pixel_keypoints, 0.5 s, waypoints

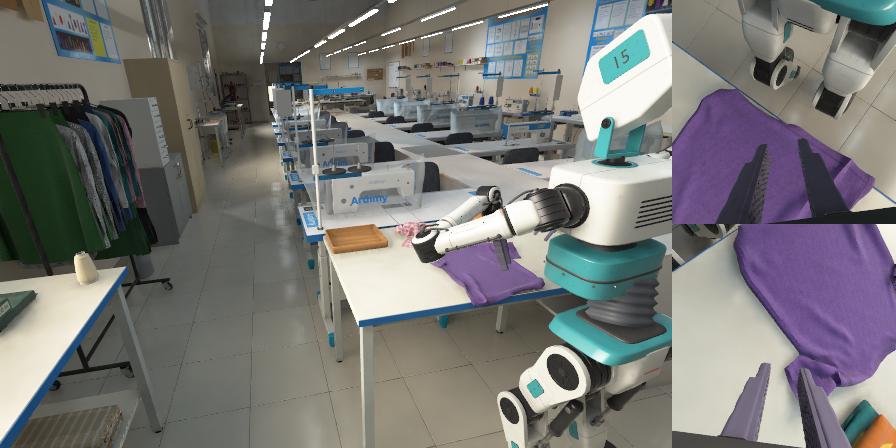R 811 43 1439, -35 81 46, -75 -54 38, 31. L 588 138 1266, 35 90 27, -56 43 -71, 33. Base. Camera 743, -5 -93 -37

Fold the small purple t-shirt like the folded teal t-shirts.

R704470533697507549685503536 L685504514685554526695544511 B500500500
